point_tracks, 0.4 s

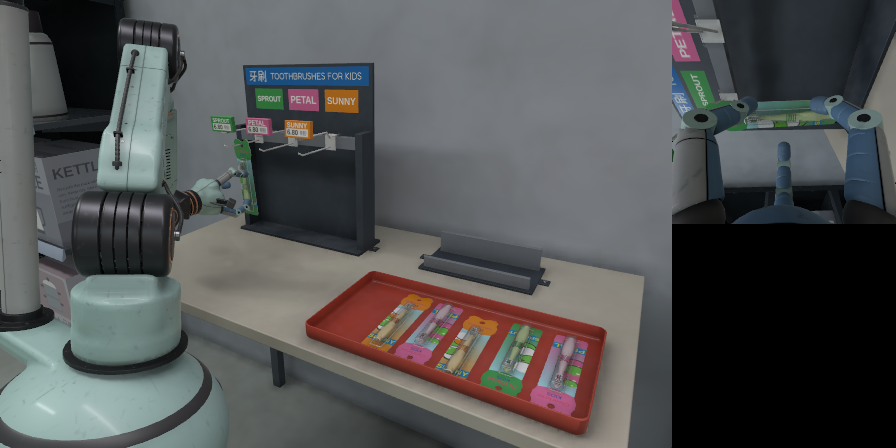R -256 -95 1224, 55 -28 79, -40 73 54, 70, tips 0 -42 147, 36 20 146, -39 22 147. Base. Camera 493, -3 -94 -34
0: (202.3, 197.8, 1.129)
1: (242.7, 173.2, 1.199)
2: (232.7, 199.8, 1.248)
3: (0.000, -0.042, 0.147)
4: (0.036, 0.020, 0.146)
5: (-0.039, 0.022, 0.147)
base: (0.000, 0.000, 0.000)

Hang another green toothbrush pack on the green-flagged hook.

0: (207.1, 207.0, 1.067)
1: (256.2, 187.6, 1.127)
2: (247.1, 218.2, 1.170)
4: (0.037, 0.021, 0.146)
5: (-0.037, 0.022, 0.147)
